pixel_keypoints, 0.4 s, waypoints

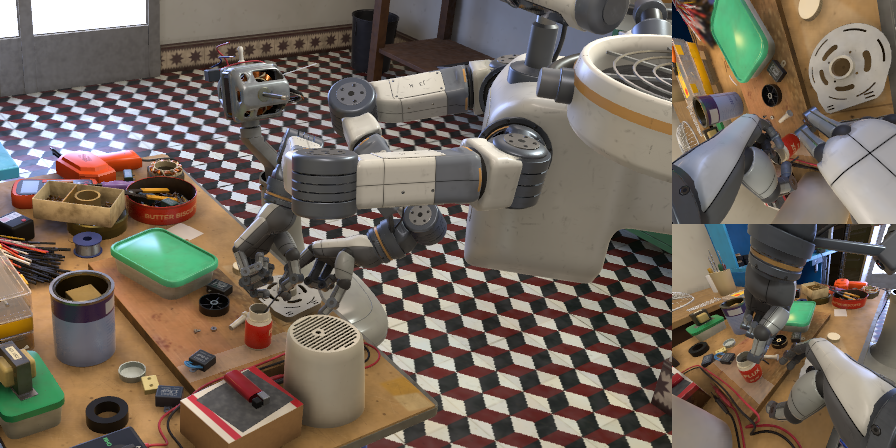R -48 119 1391, -50 85 -17, -80 -37 47, 59, tips 15 10 124, 24 83 125, 6 83 125, -10 40 66, -21 39 59. L -90 110 1354, 25 95 -20, 87 -31 -38, 11, tips 17 -28 106, 18 -65 108, 6 -43 74, -10 -40 66, -22 -40 58. Camera 826, 9 -88 -47

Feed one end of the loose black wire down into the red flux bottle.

R512500501493614501455584500t500500500i500500500m500500500r500500500l500500500 L422493500450600499430611500t500500500i500500500m500500500r500500500l500500500
